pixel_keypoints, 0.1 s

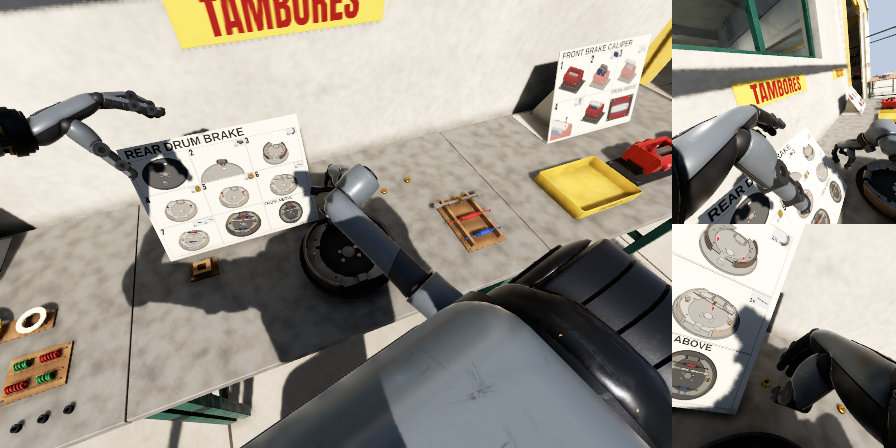R -16 -92 818, -22 45 87, -5 -89 45, 26, tips 17 26 123, 25 68 124, 6 68 124, -13 40 66. L -338 -145 495, 59 29 75, -26 95 -16, 96, tips 17 13 122, 29 -106 123, 6 -107 125, -18 -107 121. Camera 682, 0 -59 -80

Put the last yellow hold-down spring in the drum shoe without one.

R494409535491463523490441532t500497500i501502500m500502500r500500500 L215311503295421502319331502t500500500i500500500
